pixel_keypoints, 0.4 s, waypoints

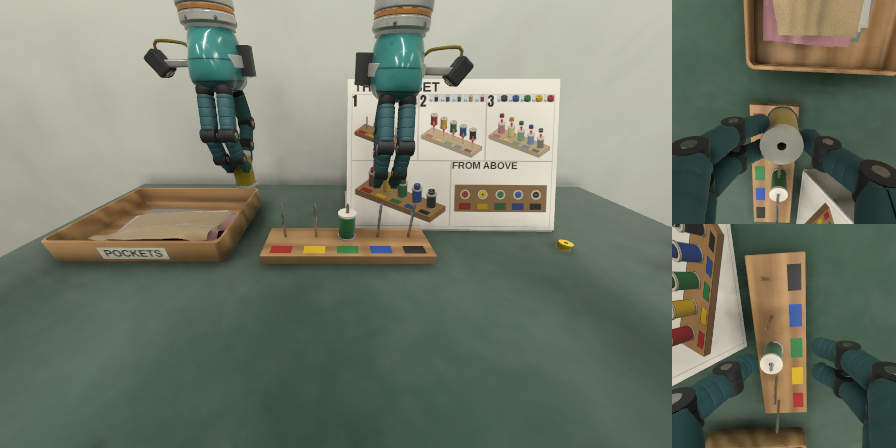R 67 -79 321, -1 84 54, -1 54 -84, 44, tips 0 -31 146, 12 30 147, -12 30 147. L -142 -100 337, 1 85 53, 1 -53 85, 22, tips 0 20 145, 12 -20 147, -12 -19 146. Base. Head 3 32. Camera 257, 0 -85 -53

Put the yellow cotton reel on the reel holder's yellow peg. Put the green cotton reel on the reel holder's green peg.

R561262501544404506552428494t500500500i500500500m500500500 L389254501414396483408404520t500487496i500512496m500509496
